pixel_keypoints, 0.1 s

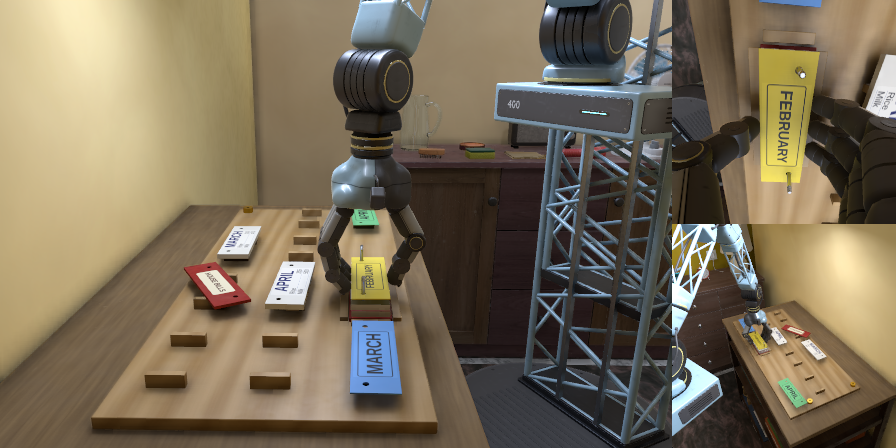R 50 71 851, 0 95 30, -100 -1 2, 52, tips 0 -38 176, 30 37 178, 0 37 178, -30 37 178. Base. Camera 367, 0 -96 -28

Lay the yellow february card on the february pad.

R534459503554575502509574502t500501500m500499500r500499500 B500500500
